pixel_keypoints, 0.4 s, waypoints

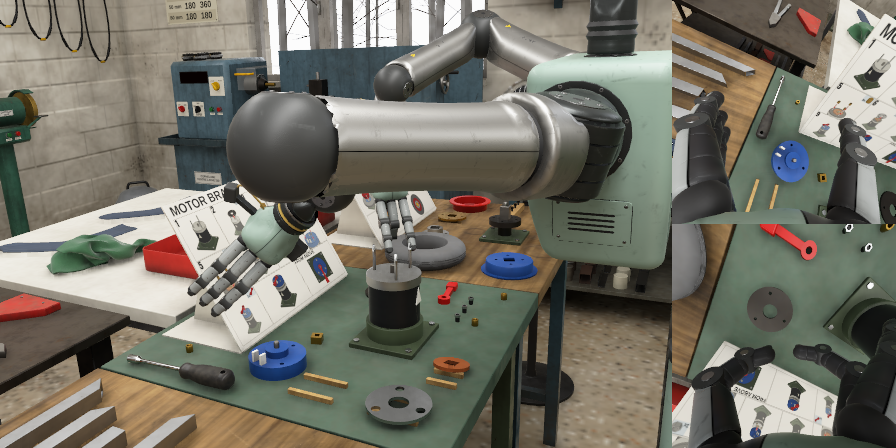R 109 25 1319, 4 95 30, 16 29 -94, 18, tips 0 -19 130, 23 103 129, 0 17 131, -23 102 129. L -168 70 983, -68 53 51, 23 -50 84, 126, tips 0 76 145, 23 -74 147, 0 -74 147, -23 -74 147. Base. Camera 543, -5 -96 -28

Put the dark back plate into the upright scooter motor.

R543480518548553523541569508t500487499i500500500m500513500r500500500 L440504500 B500500500
